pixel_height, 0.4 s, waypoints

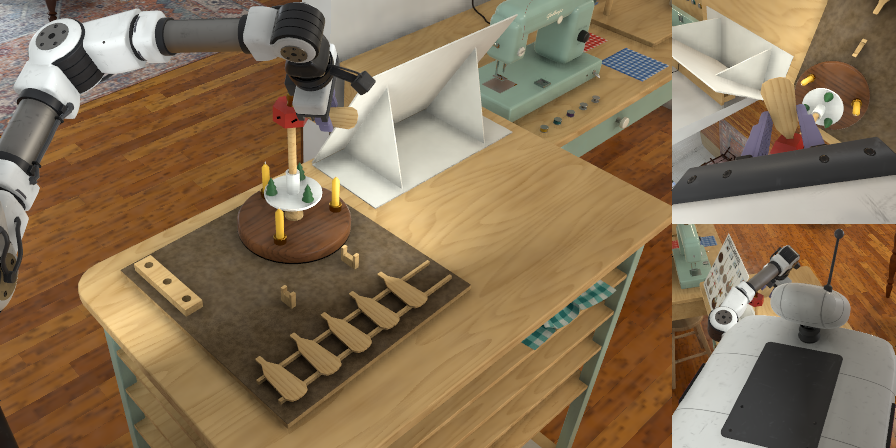R 0 678 1095, 19 86 47, -15 49 -86, 34. Base. Camera 947, 1 64 77, 100 -2 0

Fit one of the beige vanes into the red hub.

R327112269500500500512 B500500500
